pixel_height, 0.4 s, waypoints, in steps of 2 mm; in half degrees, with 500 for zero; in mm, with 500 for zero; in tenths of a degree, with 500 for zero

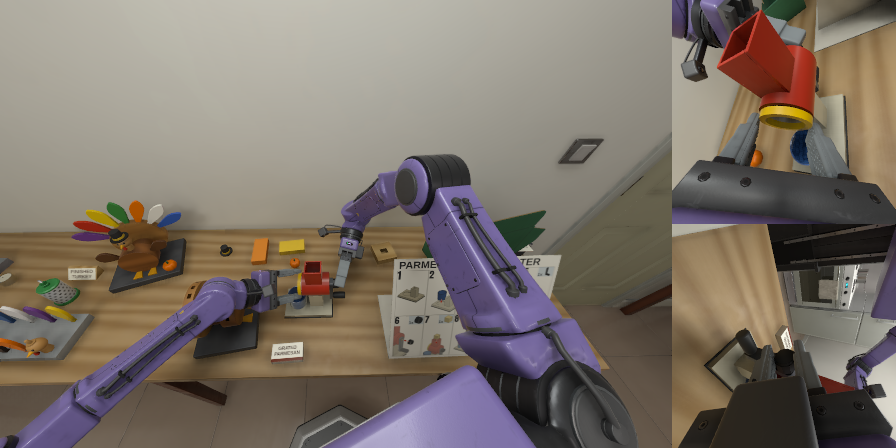R 11 571 335, -24 53 -81, -1 -84 -54, 26. L -116 575 331, 69 54 48, 2 65 -76, 59. Base. Camera 1547, 0 71 71, 100 0 0

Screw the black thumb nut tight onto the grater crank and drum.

R339281487474499501513 L296283486528501500490 B500500500
